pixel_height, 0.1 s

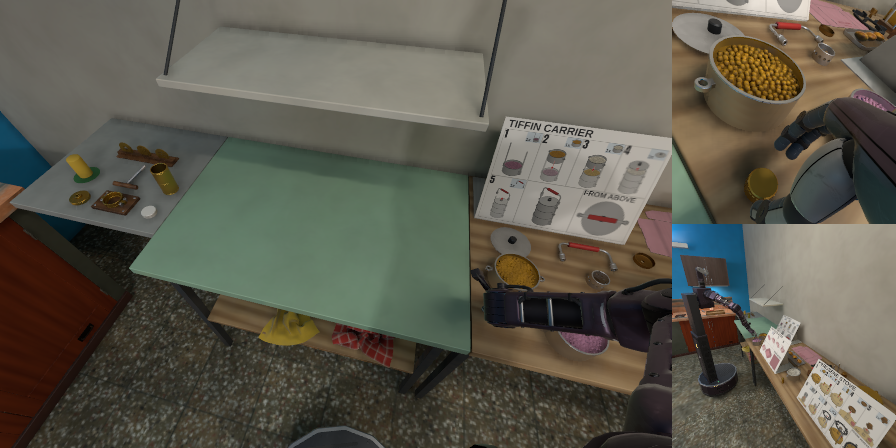R 386 717 315, -6 97 23, 97 0 25, 45, tips 13 10 104, 20 68 105, 5 68 105, -9 34 56, -18 33 50. Base. Camera 757, 0 78 62, 100 0 0

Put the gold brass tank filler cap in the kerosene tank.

R492307024500500500497t500504500i500498500m500499500r500500499l500500500
